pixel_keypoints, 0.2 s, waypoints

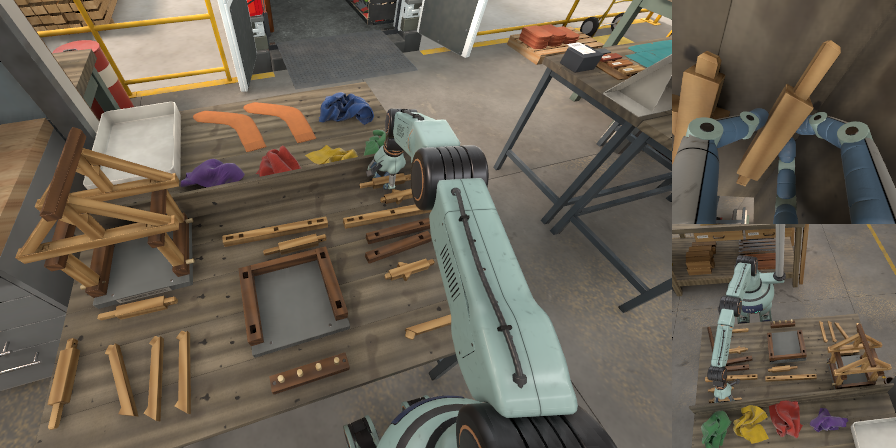R 158 -148 1023, -5 45 89, -24 -87 42, 24, tips 0 -26 146, 13 11 143, -13 11 143. Base. Head -17 53. Camera 1526, 0 -61 -80

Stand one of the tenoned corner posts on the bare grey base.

R554393490548432495545424487t500520491i487488492m513488492 E500500
